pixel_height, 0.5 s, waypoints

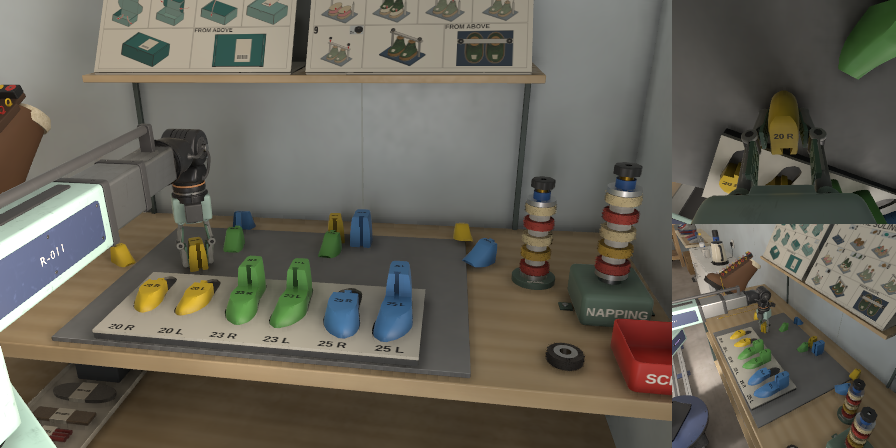R -295 499 1101, 0 100 -1, 94 0 33, 36. Base. Camera 532, -1 37 93, 100 2 0

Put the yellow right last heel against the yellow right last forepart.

R182250064501523506488
